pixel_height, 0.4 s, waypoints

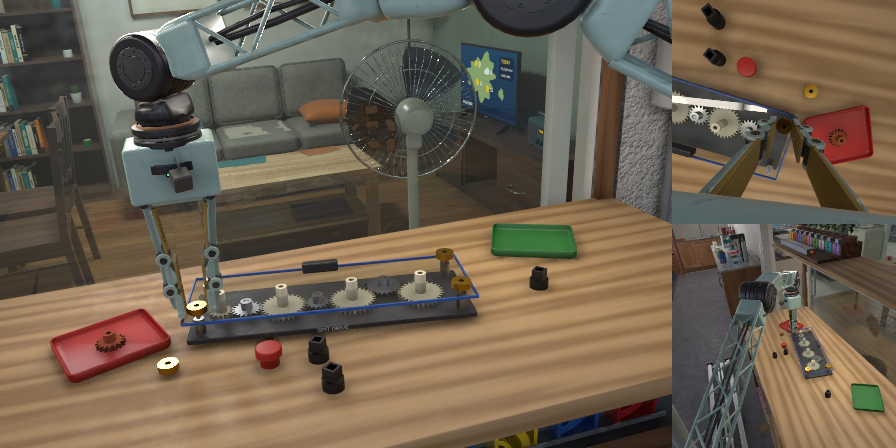R -240 422 826, 0 100 0, -97 0 -24, 29. Base. Camera 495, -3 36 93, 100 7 0

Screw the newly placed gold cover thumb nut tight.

R194296073500509500471 B500500500
